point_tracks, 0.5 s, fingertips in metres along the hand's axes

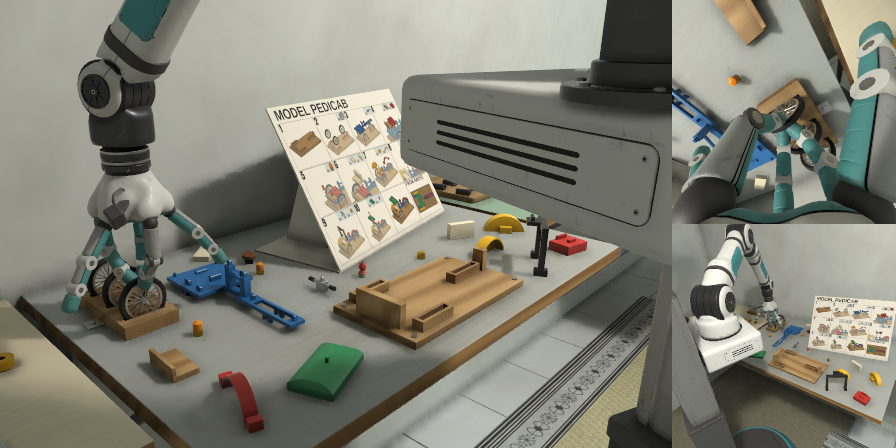R -265 73 789, 0 95 32, -71 -22 67, 3, tips 0 -10 146, 106 -34 135, 5 8 146, -6 8 146, -106 -34 135. Base. Camera 388, 0 -95 -31
0: (128.9, 191.3, 0.751)
1: (143.5, 279.2, 0.781)
2: (135.2, 274.4, 0.797)
3 thumb: (0.000, -0.010, 0.146)
4 index: (0.106, -0.034, 0.135)
5 middle: (0.005, 0.008, 0.146)
6 ring: (-0.006, 0.008, 0.146)
7 little: (-0.106, -0.034, 0.135)
base: (0.000, 0.000, 0.000)

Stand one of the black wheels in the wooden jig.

0: (128.2, 181.6, 0.747)
1: (145.8, 272.0, 0.771)
2: (131.7, 264.1, 0.798)
3 thumb: (0.000, 0.018, 0.124)
4 index: (0.095, -0.031, 0.143)
5 middle: (-0.011, -0.015, 0.125)
6 ring: (0.010, -0.013, 0.127)
7 little: (-0.094, -0.031, 0.142)
